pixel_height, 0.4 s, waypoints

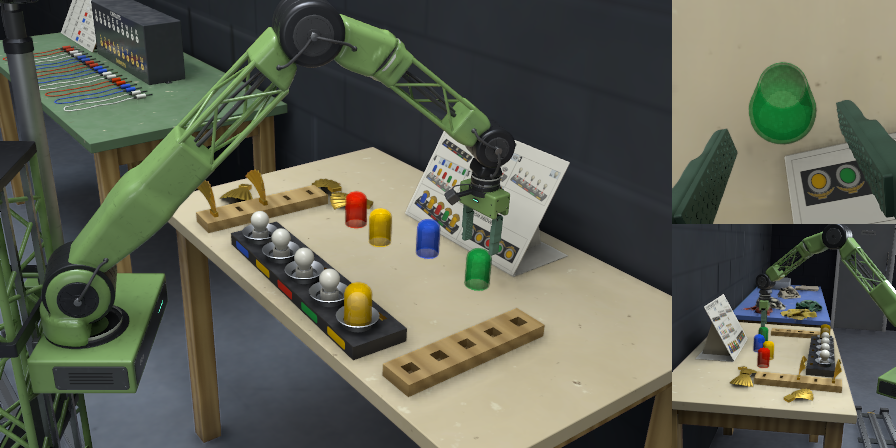R 325 853 1630, 0 100 0, -56 0 83, 75. Base. Camera 959, 0 44 90, 100 0 0

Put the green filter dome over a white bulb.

R477266046 B500500500
